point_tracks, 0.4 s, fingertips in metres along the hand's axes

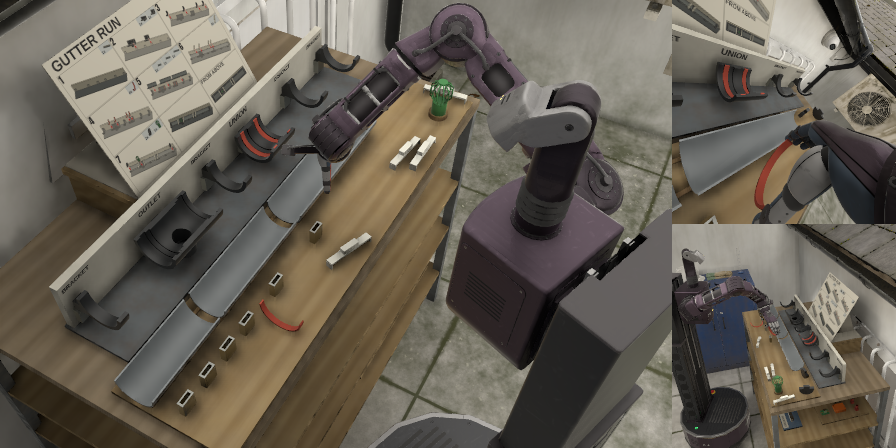R -15 -106 1388, -2 66 75, 8 -75 66, 81, tips 11 -11 102, 18 92 103, 3 96 101, -10 97 98, -24 94 81. Base. Camera 1116, 2 -66 -75
0: (328.4, 122.5, 1.297)
1: (325.2, 187.6, 1.355)
2: (329.7, 151.7, 1.421)
3 thumb: (0.011, -0.011, 0.102)
4 index: (0.018, 0.092, 0.103)
5 middle: (0.003, 0.096, 0.101)
6 ring: (-0.010, 0.097, 0.098)
7 little: (-0.024, 0.094, 0.081)
base: (0.000, 0.000, 0.000)

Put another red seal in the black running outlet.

0: (345.9, 112.3, 1.336)
1: (353.8, 175.0, 1.395)
2: (334.8, 142.8, 1.456)
4 index: (0.018, 0.090, 0.103)
5 middle: (0.004, 0.097, 0.102)
6 ring: (-0.011, 0.097, 0.098)
7 little: (-0.024, 0.094, 0.082)
